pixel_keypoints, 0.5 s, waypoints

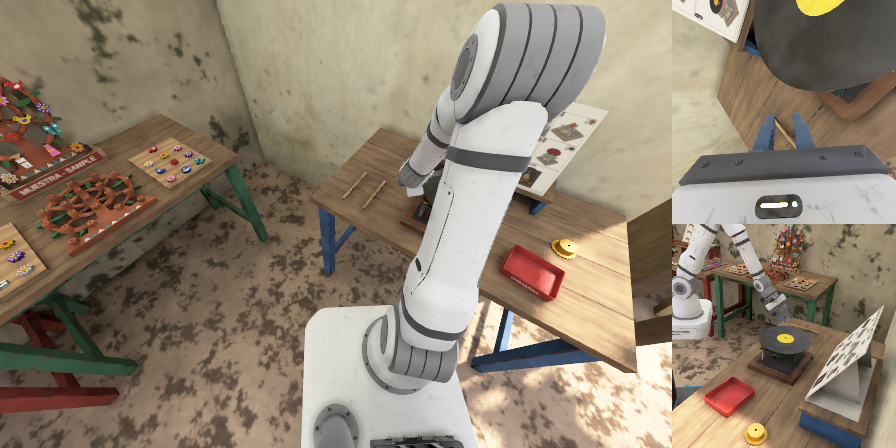R 267 -149 812, 25 -5 97, 15 99 1, 24. Base. Camera 740, 0 -58 -81

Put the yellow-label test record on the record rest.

R562464551576451509572470526 B500500500
